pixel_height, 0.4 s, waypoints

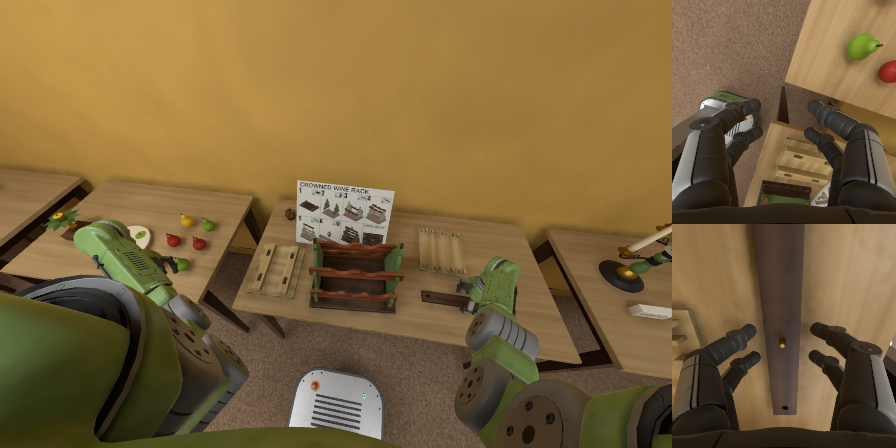R 513 885 309, 1 100 0, -15 0 -99, 60, tips 19 -38 146, 18 38 147, -18 38 147, -18 -38 146. L -564 701 310, 0 100 0, -15 0 99, 51, tips 18 33 147, 18 -34 147, -18 -34 147, -18 34 147. Base. Camera 917, 0 79 62, 100 0 0

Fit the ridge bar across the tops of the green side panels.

R463300021501500501493t500507499i500490498m500491499r500509498 L165280215500500500501t500500500i500499500m500499500r500501500 B500500500
